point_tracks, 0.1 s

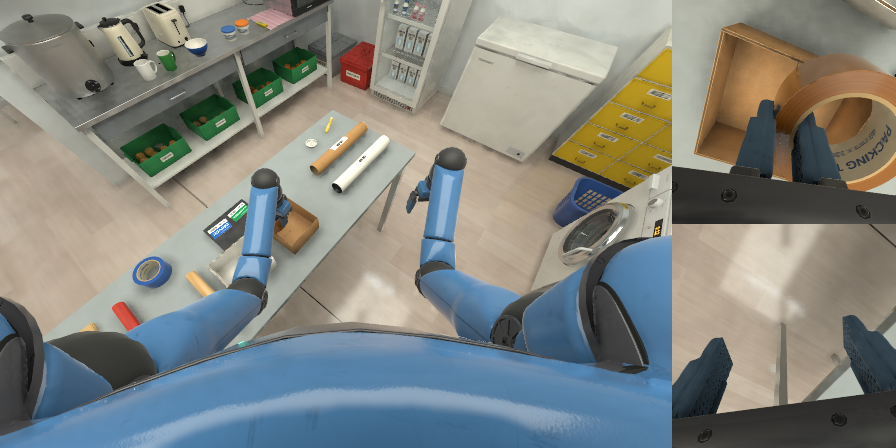R 307 -58 834, 0 49 87, -100 7 -4, 94. L -200 -11 872, 0 49 87, -90 -38 21, 19. Base. Camera 893, 0 -49 -87
0: (435.0, 184.8, 0.729)
1: (438.4, 205.3, 0.836)
2: (406.5, 207.6, 0.832)
10: (272.9, 201.2, 0.768)
11: (275.8, 217.9, 0.876)
12: (284.9, 221.9, 0.868)
base: (0.000, 0.000, 0.000)

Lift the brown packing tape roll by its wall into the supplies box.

0: (435.3, 184.9, 0.730)
1: (438.6, 205.4, 0.837)
2: (406.8, 207.6, 0.832)
10: (276.9, 198.9, 0.769)
11: (281.4, 216.8, 0.876)
12: (286.1, 218.9, 0.871)
